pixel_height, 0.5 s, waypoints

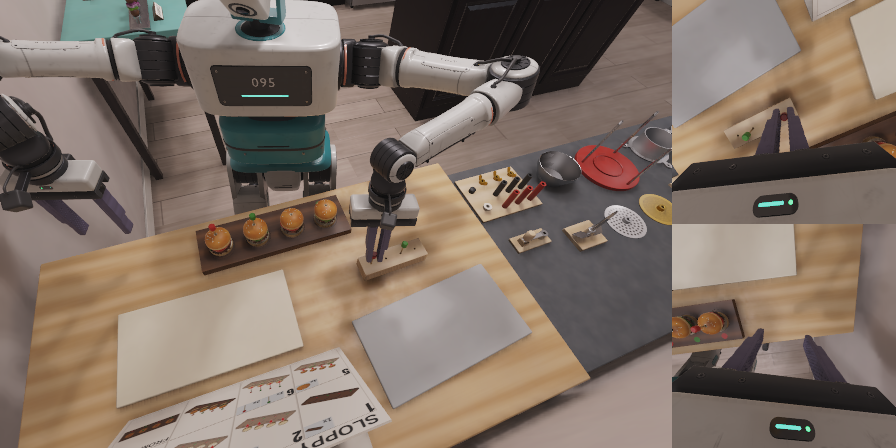R -434 568 346, 0 100 0, -100 0 -7, 74. L 121 653 341, 1 98 -20, -100 0 -5, 13. Base. Camera 736, 4 84 54, 100 -5 0

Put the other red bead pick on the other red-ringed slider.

R103225168 L366230165500500500497 B500500500
